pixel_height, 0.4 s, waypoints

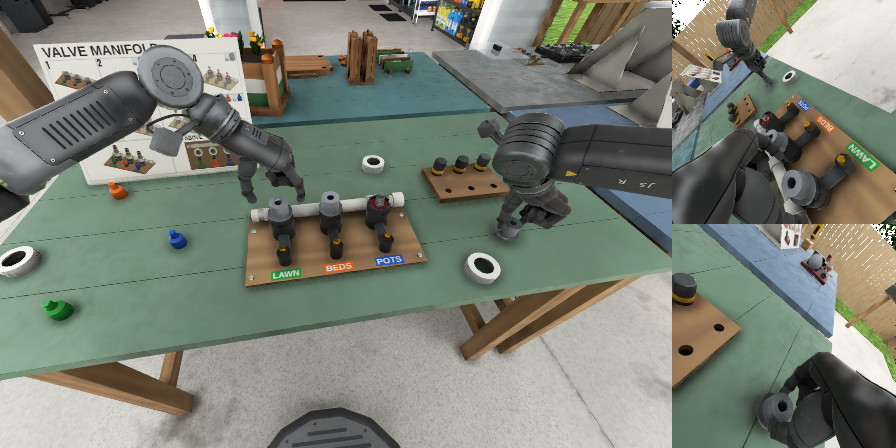R 365 395 355, 0 100 0, 98 0 21, 16, tips 14 25 124, 15 67 125, 6 44 66, -9 40 59, -21 39 53. L -105 330 355, 1 100 2, -100 1 -4, 49, tips 15 -3 124, 15 -90 125, 7 -43 74, -10 -40 66, -22 -39 60. Base. Head -6 41. Camera 440, 1 75 66, 100 -1 0

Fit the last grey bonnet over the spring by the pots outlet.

R484207080500469500485t502518495i502483495m500501497r499502498l500501499 L227188140500471500500t500500500i500500500m500500500l500500500 B500500500
